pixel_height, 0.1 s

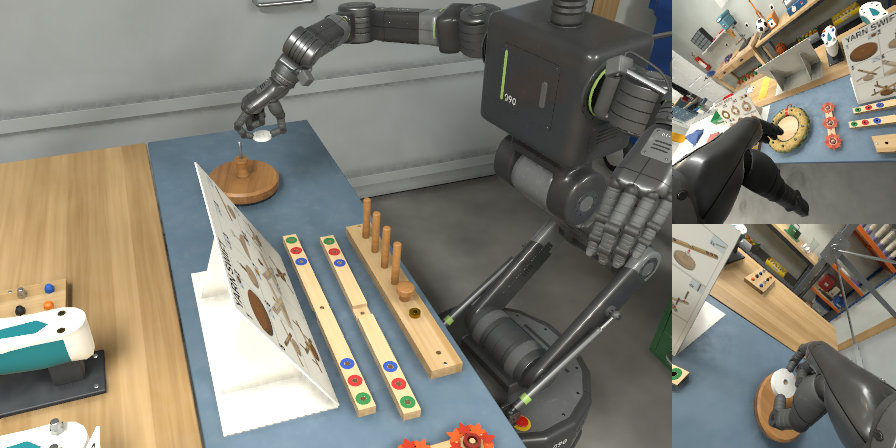R -165 664 1274, 0 100 -1, -97 0 -26, 22, tips 17 22 106, 17 73 107, 6 45 63, -10 42 56, -22 42 51. L 361 468 652, -1 100 0, 70 0 71, 96, tips 15 12 123, 21 -106 124, 4 -106 125, -13 -107 122, -28 -104 102. Base. Camera 852, 0 58 82, 100 0 0

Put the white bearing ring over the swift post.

R248126195500510500485t500508498i501492497m500499501r500499501l500500500 L618229384500500500500 B500500500
